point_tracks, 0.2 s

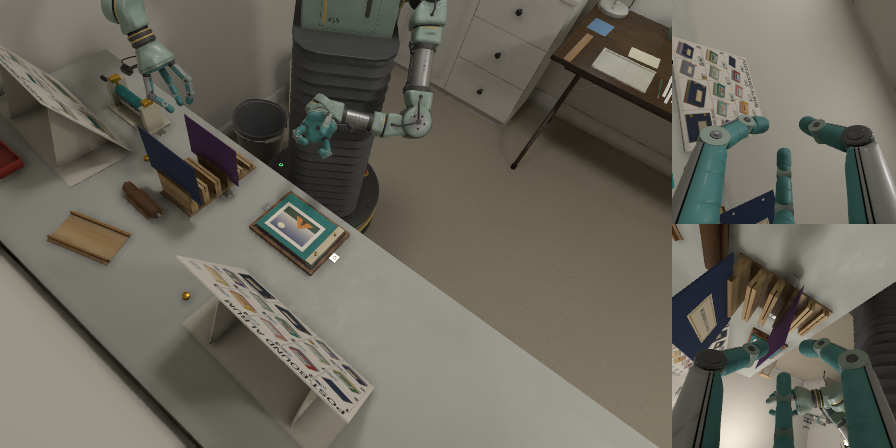R -406 -315 1089, 35 79 50, 62 -60 51, 40, tips 0 -28 147, 25 14 147, -25 14 146. L -48 -202 1034, -2 55 -84, 54 -70 -47, 39, tips 0 28 146, 24 -14 146, -24 -14 147. Base. Camera 968, 12 -56 -82
0: (151.4, 55.3, 1.029)
1: (168.5, 106.6, 1.074)
2: (187.3, 96.0, 1.105)
3: (0.000, -0.028, 0.147)
4: (0.025, 0.014, 0.147)
5: (-0.025, 0.014, 0.146)
10: (318.2, 123.3, 1.134)
11: (321.8, 130.7, 1.019)
12: (309.3, 149.9, 1.048)
13: (0.000, 0.028, 0.146)
14: (0.024, -0.014, 0.146)
15: (-0.024, -0.014, 0.147)
base: (0.000, 0.000, 0.000)

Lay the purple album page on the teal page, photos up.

0: (151.3, 55.4, 1.029)
1: (168.4, 106.7, 1.074)
2: (187.2, 96.1, 1.105)
5: (-0.025, 0.014, 0.147)
10: (299.4, 116.6, 1.136)
11: (299.3, 115.4, 1.016)
12: (284.9, 134.5, 1.037)
